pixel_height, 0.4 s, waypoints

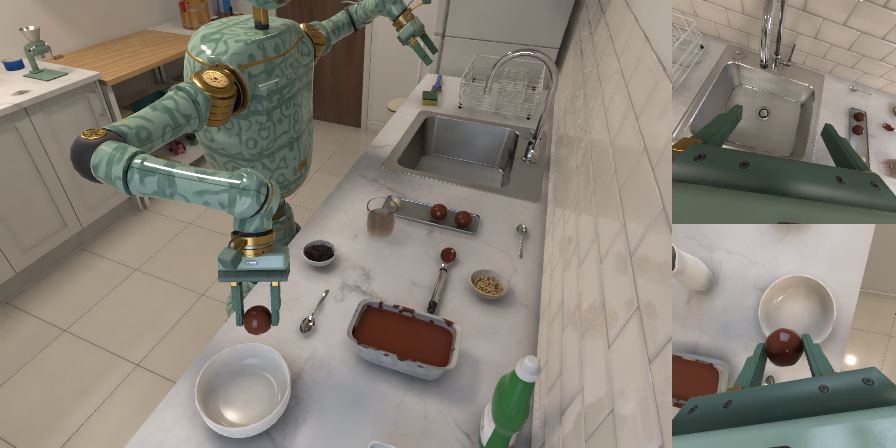R -131 562 455, 1 91 -41, -100 1 -1, 49. L 300 386 1348, 67 70 -23, -33 0 -94, 110. Base. Camera 716, 0 62 79, 100 0 0

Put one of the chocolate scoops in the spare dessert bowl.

R232349136499521501498 L430054330 B500500500
